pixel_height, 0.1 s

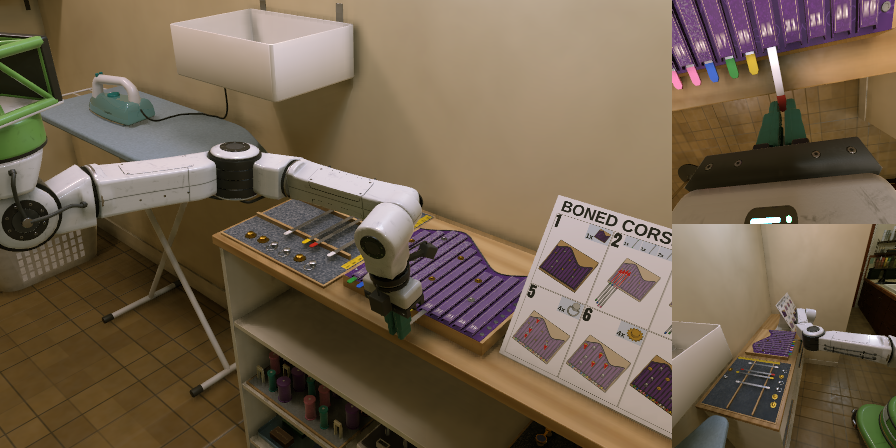R 95 711 896, 15 98 16, 73 0 -69, 10. Base. Camera 752, -1 48 88, 100 3 0

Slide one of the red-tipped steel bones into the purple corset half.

R411317041500500499490
